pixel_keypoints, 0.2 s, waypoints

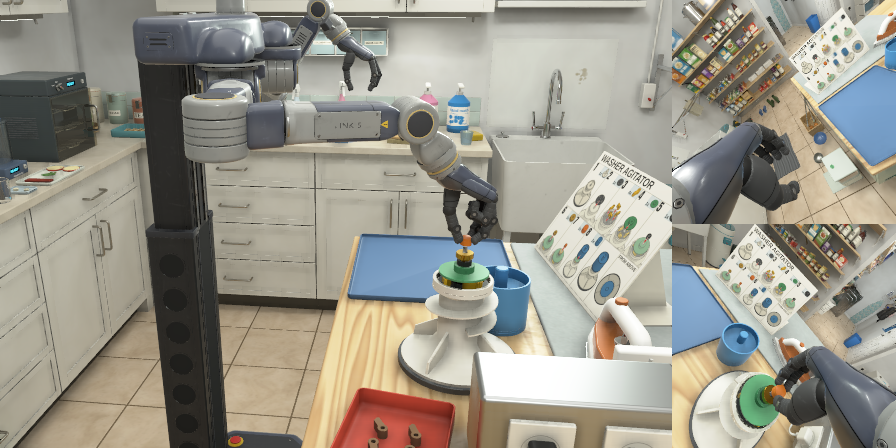R 224 19 1074, -1 94 34, 97 -8 24, 11, tips 14 34 124, 23 61 125, 5 60 126, -10 43 56, -22 42 51. L 69 -388 1754, 0 94 34, -99 -3 10, 40, tips 15 -19 124, 21 -74 125, 4 -75 125, -12 -75 122, -27 -77 109. Base. Camera 635, 0 -94 -34

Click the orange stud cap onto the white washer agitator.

R633414500622516501633514499t501518493i499491497m500491496r500500500l501498501 L524227500512293501536294500t500500500i500501500m500499500r500500500l500500500 B500500500
